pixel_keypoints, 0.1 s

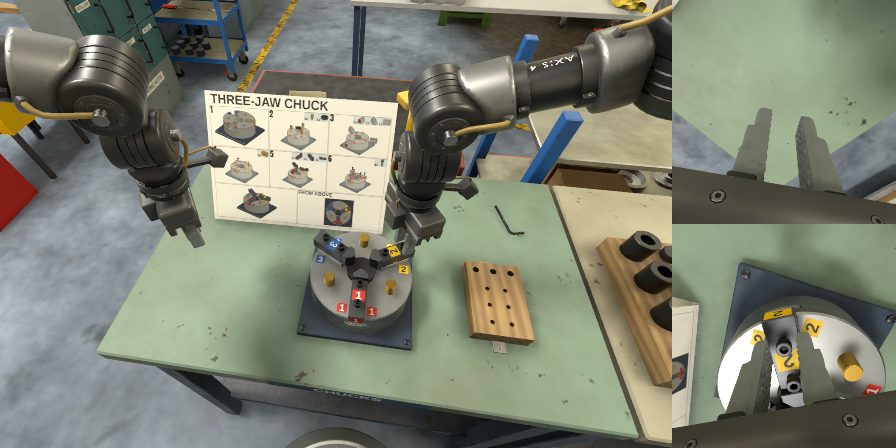R 129 35 623, 0 62 78, 37 73 -58, 22. L -252 19 590, 0 62 78, 45 70 -56, 22. Base. Camera 647, 0 -62 -78

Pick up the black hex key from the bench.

R585450492565503497580531490 L333443500 B500500500
